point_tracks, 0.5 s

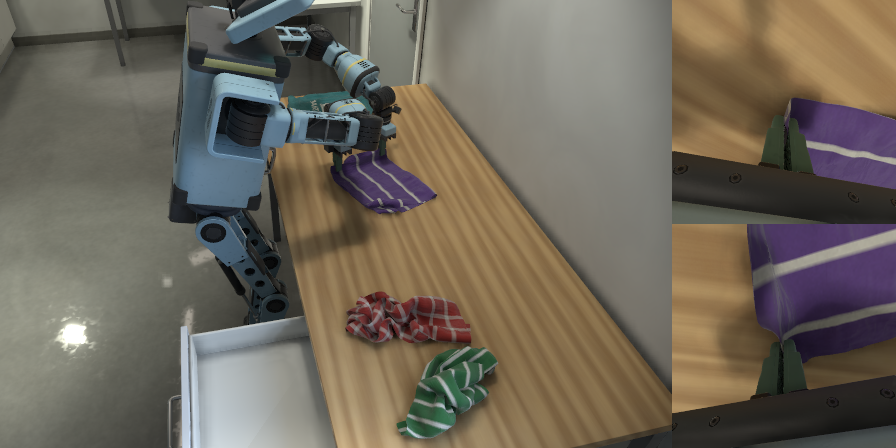R 6 -199 1927, 1 77 63, 54 53 -66, 3. L 163 -263 2001, 4 77 64, 54 52 -66, 3. Base. Camera 1893, 0 -77 -64
0: (336.3, 135.7, 1.851)
1: (334.9, 164.3, 1.935)
2: (338.4, 167.3, 1.920)
10: (380.5, 120.7, 1.925)
11: (381.9, 151.6, 1.993)
12: (378.1, 148.8, 2.009)
base: (0.000, 0.000, 0.000)

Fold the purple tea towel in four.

0: (344.7, 130.9, 1.792)
1: (342.9, 160.5, 1.875)
2: (346.1, 163.3, 1.863)
10: (388.1, 115.6, 1.862)
11: (391.5, 146.9, 1.933)
12: (387.5, 144.0, 1.949)
